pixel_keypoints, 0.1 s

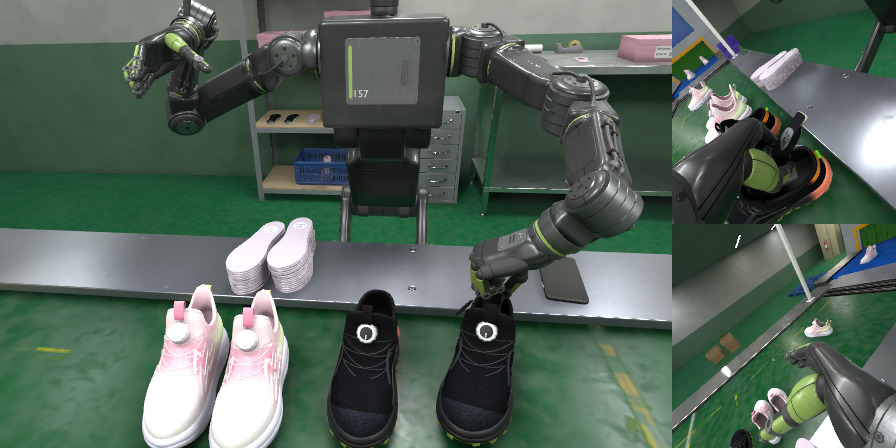R -280 -256 764, 47 71 -52, -87 29 -40, 96, tips 15 -12 123, 21 106 124, 4 106 125, -13 107 122, -28 104 102. L 243 112 698, 7 83 56, 92 16 -35, 0, tips 18 -39 122, 17 -54 123, 7 -45 63, -10 -43 56, -22 -42 51. Camera 513, -3 -89 -46

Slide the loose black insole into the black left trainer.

R317222500369267500300283500 L665522510659627489645622489t498497499i500502499m500500499r500500500l500500500
